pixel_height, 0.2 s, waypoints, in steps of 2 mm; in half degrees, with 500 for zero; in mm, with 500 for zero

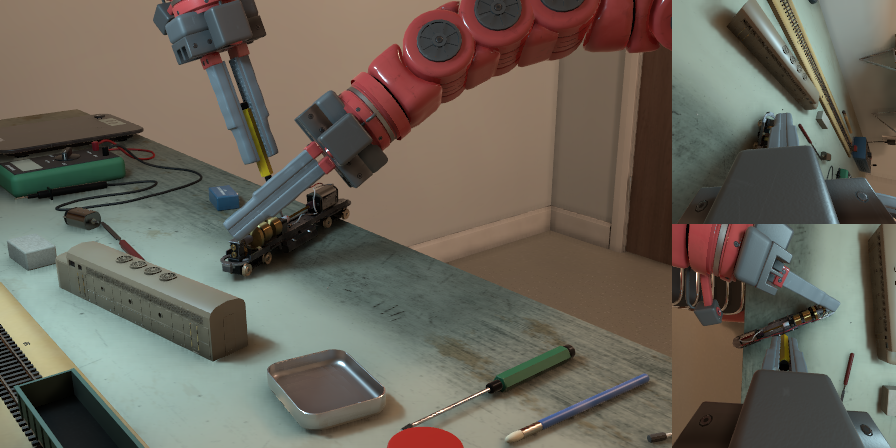R -81 192 800, 30 94 -16, -81 17 -56, 10. L -91 240 711, -78 57 -27, -61 -78 11, 0. Camera 1140, -1 32 95, 100 3 0

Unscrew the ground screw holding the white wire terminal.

R257151472500500500491 L240227448500500499500
